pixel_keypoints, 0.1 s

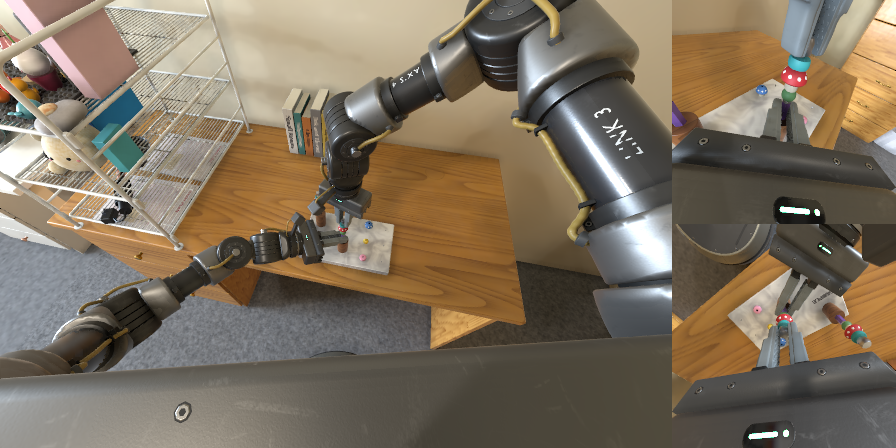R 20 -10 668, 0 54 84, -85 -44 29, 13. L 17 36 736, 92 -12 38, 32 80 -52, 9. Camera 1469, 0 -54 -84

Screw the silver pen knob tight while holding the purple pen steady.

R508446500509497500504488500 L464527500507522503504513497
